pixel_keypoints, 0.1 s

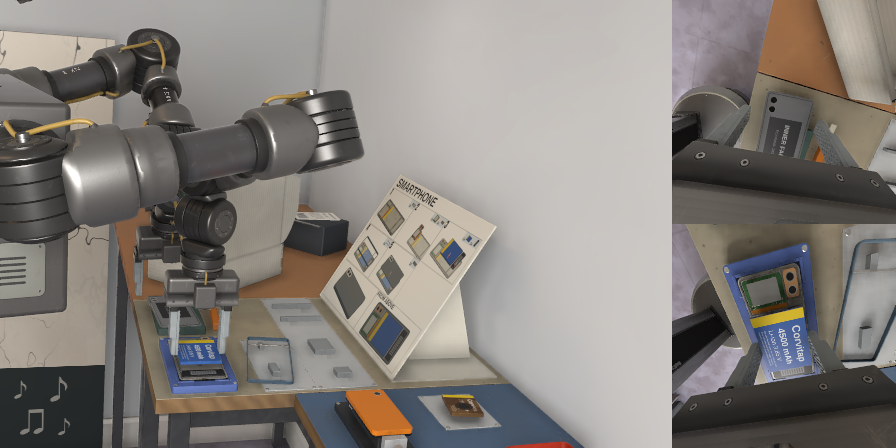R -220 193 1364, -9 97 23, 95 2 31, 64. L -321 117 1615, -14 88 46, 94 -3 35, 89. Camera 1366, 9 -97 -23

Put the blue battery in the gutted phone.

R366574500337682501387680500 L333508500
